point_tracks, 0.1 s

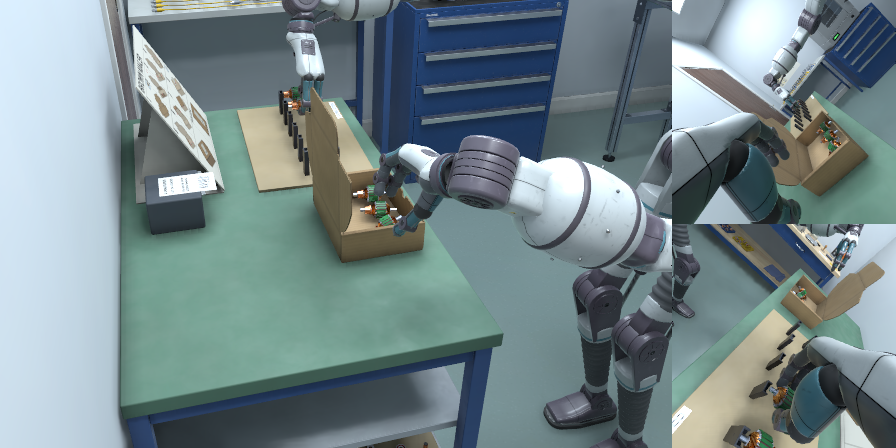R -78 -306 1723, -18 75 63, 22 66 -72, 30, tips 22 37 152, 33 87 154, 8 87 154. L 98 -29 1149, -42 59 69, 24 80 -55, 62, tips 21 -17 153, 34 -99 154, 9 -99 154. Base. Camera 1656, 0 -84 -55
0: (311.5, 58.6, 1.647)
1: (302.1, 96.5, 1.741)
2: (305.9, 106.9, 1.705)
3: (0.022, 0.037, 0.152)
4: (0.033, 0.087, 0.154)
5: (0.008, 0.087, 0.154)
10: (429.9, 158.8, 1.067)
11: (400.4, 225.3, 1.127)
12: (386.4, 186.8, 1.172)
13: (0.021, -0.017, 0.153)
14: (0.034, -0.099, 0.154)
15: (0.009, -0.099, 0.154)
base: (0.000, 0.000, 0.000)

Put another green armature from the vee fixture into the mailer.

0: (313.9, 43.3, 1.633)
1: (302.6, 84.8, 1.716)
2: (305.2, 91.5, 1.690)
3: (0.024, 0.063, 0.143)
4: (0.032, 0.071, 0.150)
5: (0.008, 0.073, 0.149)
10: (430.5, 158.9, 1.067)
11: (401.0, 225.5, 1.127)
12: (387.0, 186.9, 1.172)
14: (0.034, -0.099, 0.155)
